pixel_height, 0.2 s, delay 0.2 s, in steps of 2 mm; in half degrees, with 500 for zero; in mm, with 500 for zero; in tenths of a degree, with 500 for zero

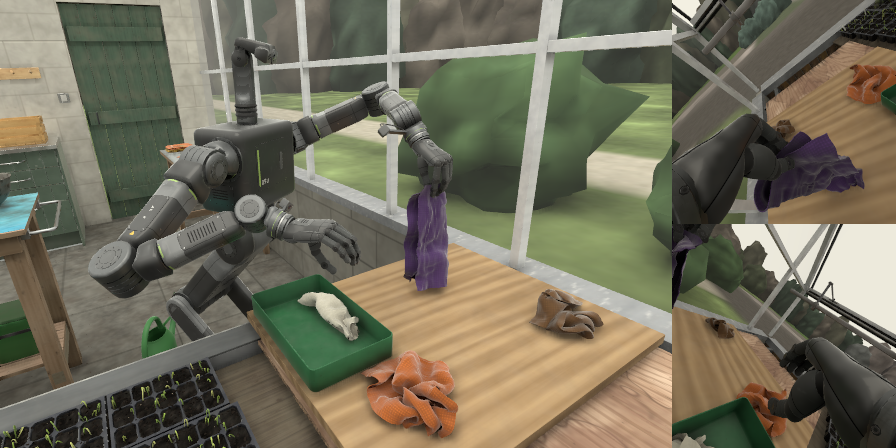R 0 386 772, 54 82 -17, 78 -57 -27, 50, tips 15 14 124, 21 79 125, 4 79 126, -12 80 122, -27 81 109. L 246 312 1025, 5 100 -8, -58 10 81, 0, tips 15 -38 125, 22 -52 126, 3 -50 126, -13 -47 122, -28 -49 110. Base. Camera 1379, -1 36 93, 100 4 0

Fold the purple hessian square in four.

R343261497500500500501t500500500i500500500m500500500r500500500l500500500 L443189540499500499500t501484495i498509496m501506497r500499500l500500500 B500500500
